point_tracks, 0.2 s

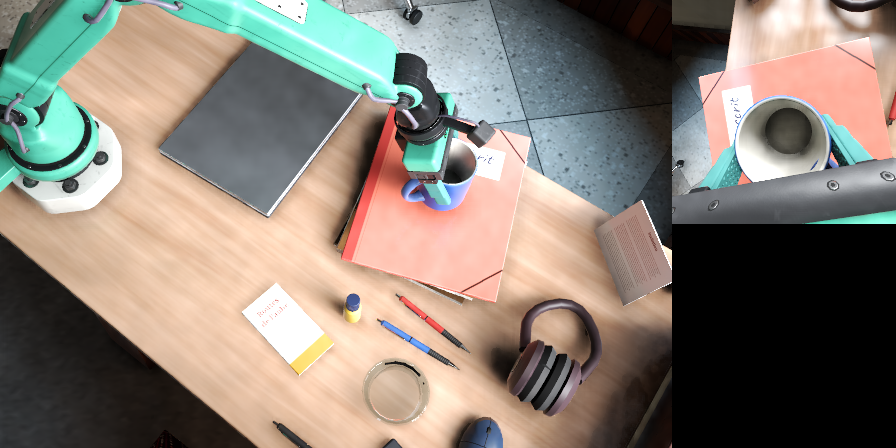R 165 -78 1026, 38 44 82, -25 90 -36, 79. Camera 1724, 1 -43 -90
0: (425.0, 125.1, 0.928)
1: (453.5, 141.3, 1.044)
2: (440.4, 199.9, 1.008)

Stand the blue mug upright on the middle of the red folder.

0: (424.3, 128.2, 0.935)
1: (452.0, 146.9, 1.050)
2: (440.3, 199.2, 1.017)
